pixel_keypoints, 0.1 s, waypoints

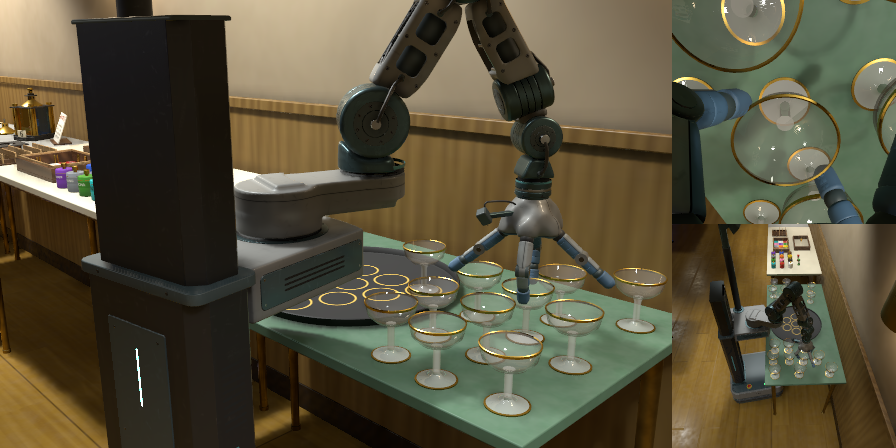R 335 106 1235, 2 97 26, 39 -24 89, 82, tips 0 -48 157, 130 0 132, 0 53 158, -130 0 132. Base. Camera 1227, -2 -97 -26

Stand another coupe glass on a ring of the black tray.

R693488499686600505693576494t500506498i500500500m500491499r500500500 B500500500
